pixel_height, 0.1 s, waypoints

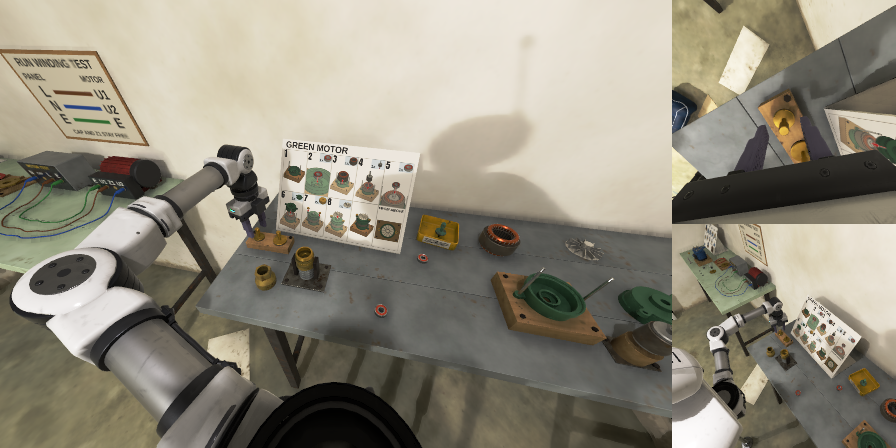R -244 464 511, -1 100 0, 46 0 89, 45. Base. Camera 530, 0 66 75, 100 0 0

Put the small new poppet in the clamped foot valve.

R256228061500500500500 B499500500
